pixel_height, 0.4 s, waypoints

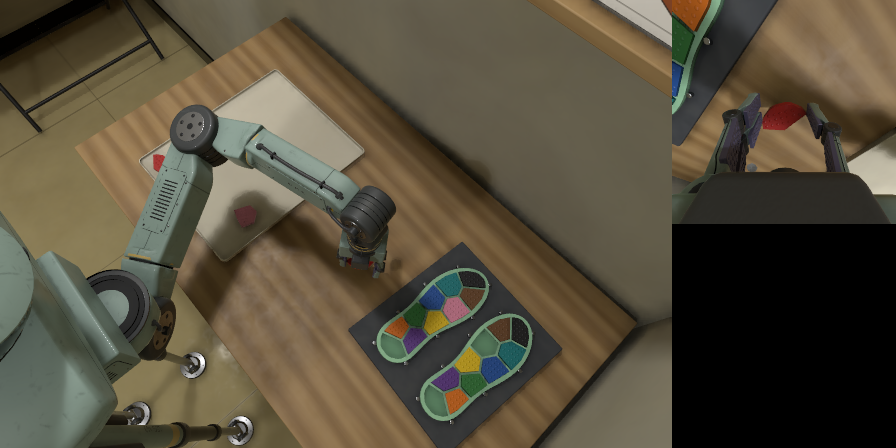R 50 895 306, 0 100 1, -98 0 18, 59. Base. Camera 962, 0 91 40, 100 0 0

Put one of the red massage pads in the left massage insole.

R376310067499569500490 B500500500
